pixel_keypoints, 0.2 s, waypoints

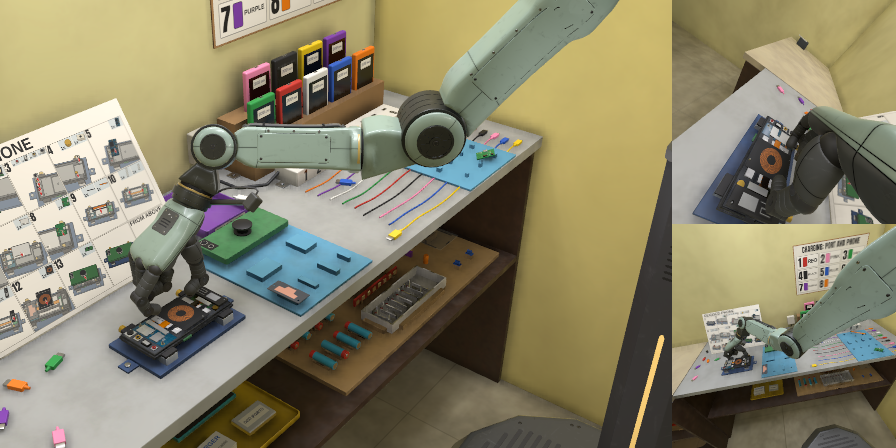R -263 128 1363, -2 86 52, -67 37 -64, 32, tips 21 21 131, 21 91 133, 8 52 89, -13 48 80. Camera 874, 1 -85 -52

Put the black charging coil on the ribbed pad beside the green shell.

R332522501348608500325626502t500500500i500500500m500500500r500500500
